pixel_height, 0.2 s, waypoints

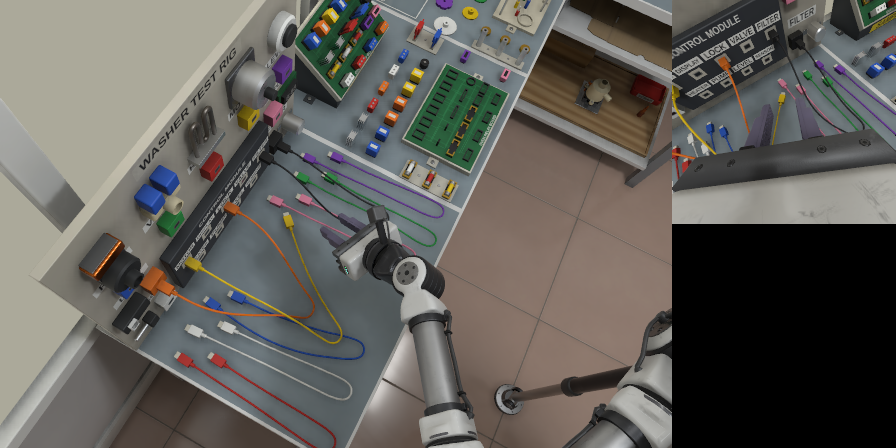R 82 933 388, -53 58 63, 76 0 64, 33. Camera 1095, 8 92 39, 100 -9 0

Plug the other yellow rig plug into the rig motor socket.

R312221113500499500497
